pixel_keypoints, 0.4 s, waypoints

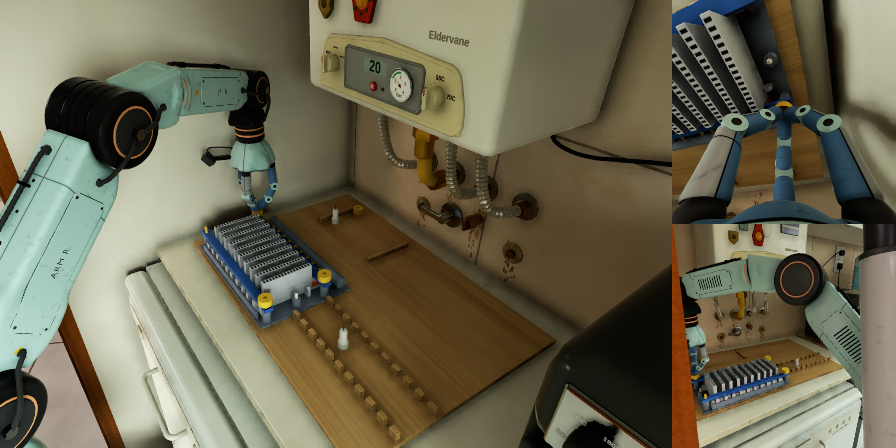R -177 -47 1015, -1 87 50, 23 -49 84, 4, tips 0 -10 147, 8 4 146, -8 5 146. Base. Camera 580, 1 -85 -53

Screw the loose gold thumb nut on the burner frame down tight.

R415388496420469493420460499t500499501i502503501m498501501 B500500500
